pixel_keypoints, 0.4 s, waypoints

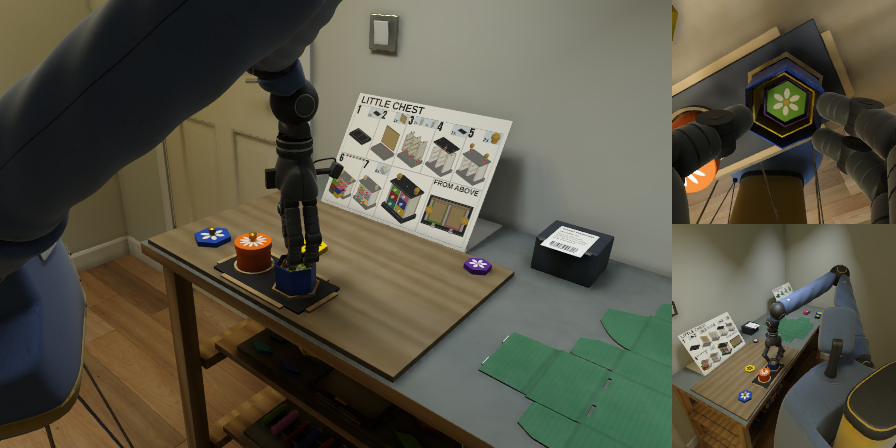R -72 44 952, -2 90 43, 31 42 -86, 47, tips 0 -36 177, 15 34 178, -15 34 178. Base. Camera 545, 2 -91 -42

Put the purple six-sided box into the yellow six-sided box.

R464450477460531481470559475t500500500i500499500m500499500 B500500500
